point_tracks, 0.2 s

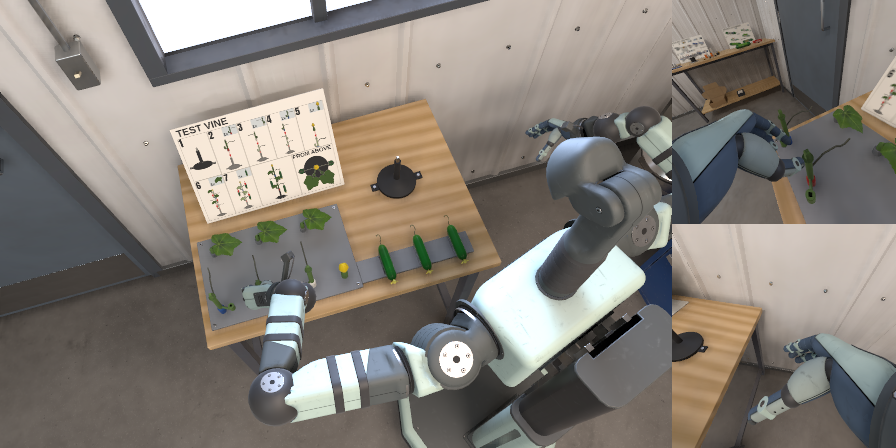R 520 -207 1401, -57 53 63, -1 -77 64, 81, tips 13 -10 103, 18 89 104, 3 90 105, -11 90 102. L -189 149 1297, -9 -12 99, 96 -27 6, 13, tips 13 -21 104, 13 -57 105, 5 -37 62, -8 -34 56. Base. Camera 2091, -7 -46 -89
0: (572.7, 113.9, 1.326)
1: (538.5, 157.2, 1.369)
2: (529.1, 131.3, 1.433)
3: (0.013, -0.010, 0.103)
4: (0.018, 0.089, 0.104)
5: (0.003, 0.090, 0.105)
6: (-0.011, 0.090, 0.102)
10: (254.0, 297.1, 1.178)
11: (263.5, 282.7, 1.298)
12: (250.2, 286.5, 1.296)
13: (0.013, -0.021, 0.104)
14: (0.013, -0.057, 0.105)
15: (0.005, -0.037, 0.062)
16: (-0.008, -0.034, 0.056)
base: (0.000, 0.000, 0.000)

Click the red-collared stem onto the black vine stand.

0: (572.8, 113.9, 1.326)
1: (538.5, 157.2, 1.369)
2: (529.1, 131.3, 1.433)
10: (253.9, 297.1, 1.179)
11: (263.5, 282.6, 1.299)
12: (250.1, 286.4, 1.297)
16: (-0.008, -0.034, 0.055)
